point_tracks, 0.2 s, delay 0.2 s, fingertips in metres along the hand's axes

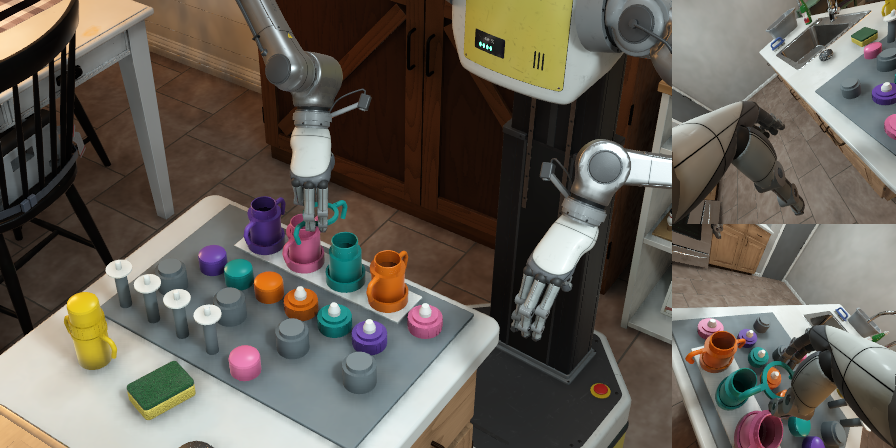R -28 -21 1925, 2 78 63, -11 62 -77, 54, tips 13 14 134, 26 84 136, 7 84 135, -12 46 60. L 316 122 1713, 3 78 63, 63 -50 60, 104, tips 9 10 133, 25 -112 135, 7 -113 135, -11 -113 131. Base. Camera 1366, -3 -78 -63
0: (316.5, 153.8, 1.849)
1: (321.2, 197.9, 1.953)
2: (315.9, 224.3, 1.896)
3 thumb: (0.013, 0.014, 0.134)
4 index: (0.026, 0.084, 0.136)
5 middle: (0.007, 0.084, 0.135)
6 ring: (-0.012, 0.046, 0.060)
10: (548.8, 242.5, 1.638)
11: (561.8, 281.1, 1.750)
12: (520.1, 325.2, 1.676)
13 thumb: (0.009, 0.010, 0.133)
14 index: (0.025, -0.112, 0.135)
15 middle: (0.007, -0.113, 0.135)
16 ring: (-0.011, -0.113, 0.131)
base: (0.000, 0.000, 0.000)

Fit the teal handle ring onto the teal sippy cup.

0: (341.5, 171.8, 1.871)
1: (341.4, 217.1, 1.969)
2: (344.9, 238.3, 1.924)
3 thumb: (0.013, 0.033, 0.131)
4 index: (0.025, 0.075, 0.134)
5 middle: (0.006, 0.074, 0.133)
10: (548.8, 242.7, 1.638)
11: (561.8, 281.3, 1.750)
12: (520.1, 325.4, 1.676)
